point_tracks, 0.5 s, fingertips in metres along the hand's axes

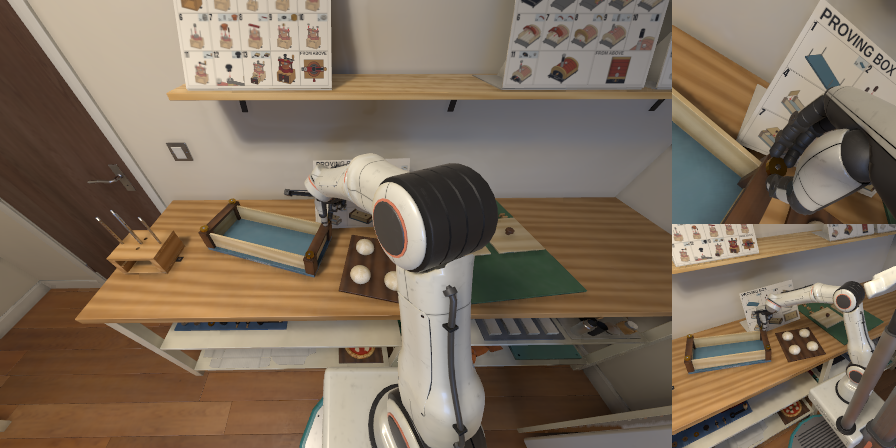R -39 -21 895, 0 72 69, 13 -69 72, 20, tips 21 45 176, 34 88 178, 9 86 178, -14 58 85, -30 58 77. Base. Head 0 44. Camera 1615, 0 -72 -70
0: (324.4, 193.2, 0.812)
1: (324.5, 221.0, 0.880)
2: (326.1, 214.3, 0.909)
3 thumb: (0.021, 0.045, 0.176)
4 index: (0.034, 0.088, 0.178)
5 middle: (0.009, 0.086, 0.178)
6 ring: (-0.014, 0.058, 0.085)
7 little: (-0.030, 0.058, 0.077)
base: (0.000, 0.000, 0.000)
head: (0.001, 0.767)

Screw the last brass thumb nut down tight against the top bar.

0: (323.9, 192.9, 0.811)
1: (322.2, 218.5, 0.890)
2: (327.5, 216.1, 0.900)
3 thumb: (0.023, 0.062, 0.171)
4 index: (0.032, 0.080, 0.176)
5 middle: (0.009, 0.078, 0.175)
6 ring: (-0.014, 0.060, 0.079)
7 little: (-0.030, 0.059, 0.073)
